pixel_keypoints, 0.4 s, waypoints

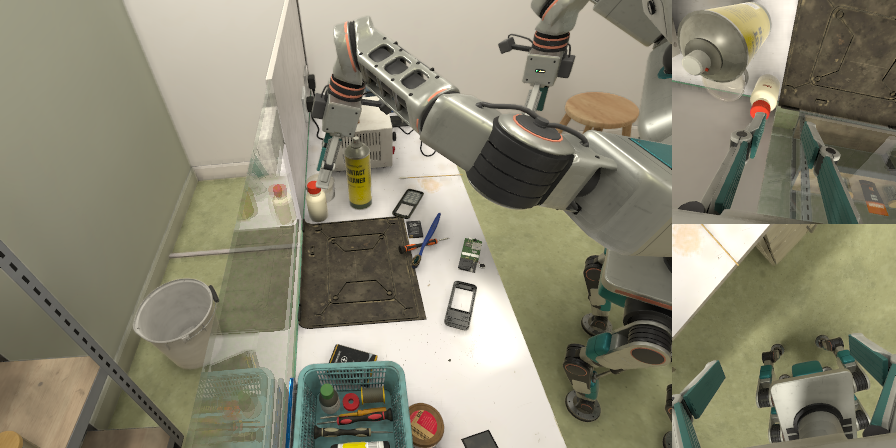R 442 -225 948, 10 72 69, 51 -63 59, 144. L -26 -109 866, -23 71 67, 1 69 -73, 47. Camera 669, -10 -72 -69

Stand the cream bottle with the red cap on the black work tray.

R703276500682381498699326502 L498330533484417530485391528
